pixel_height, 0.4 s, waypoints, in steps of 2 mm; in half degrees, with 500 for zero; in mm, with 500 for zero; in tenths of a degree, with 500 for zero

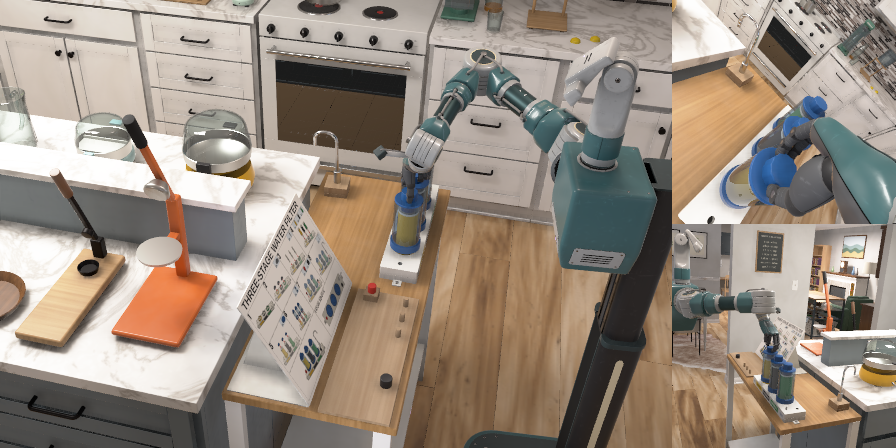R 206 1104 1601, 0 100 -1, 2 1 100, 34, tips 15 22 124, 24 70 125, 5 71 126, -10 43 56, -22 42 51. Base. Camera 2185, 1 60 80, 100 -2 0

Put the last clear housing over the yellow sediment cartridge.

R408192540500487499503t500499500i500502500m500501500r500500500l500500500 B500500500
